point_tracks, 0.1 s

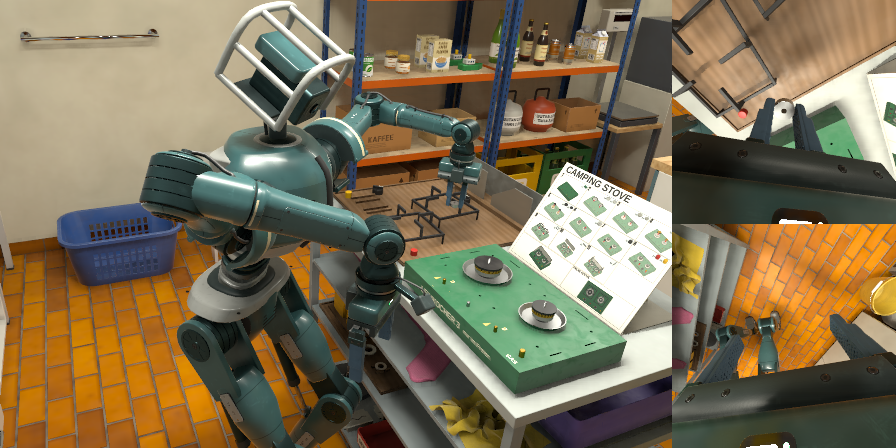R 58 209 978, -4 89 45, -44 39 -81, 110. L 337 -62 1692, -5 88 46, 93 21 -31, 24. Base. Camera 1662, 4 -89 -45
0: (375.6, 289.1, 0.924)
1: (384.9, 329.5, 1.031)
2: (353.9, 374.3, 0.925)
10: (460.1, 161.7, 1.636)
11: (461.7, 202.7, 1.685)
12: (446.2, 199.6, 1.699)
base: (0.000, 0.000, 0.000)

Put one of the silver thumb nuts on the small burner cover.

0: (375.7, 289.2, 0.924)
1: (385.0, 329.6, 1.030)
2: (354.0, 374.4, 0.925)
10: (470.0, 169.2, 1.588)
11: (466.9, 210.2, 1.641)
12: (459.6, 209.0, 1.646)
